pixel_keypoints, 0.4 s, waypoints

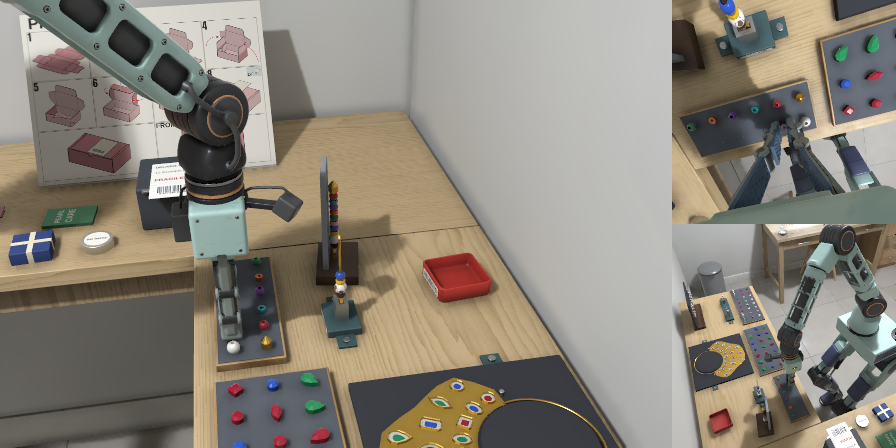R -131 118 882, 1 85 52, 16 51 -84, 11. Base. Camera 594, -2 -85 -52

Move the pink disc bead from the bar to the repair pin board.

R385519500394625505395657494 B500500500
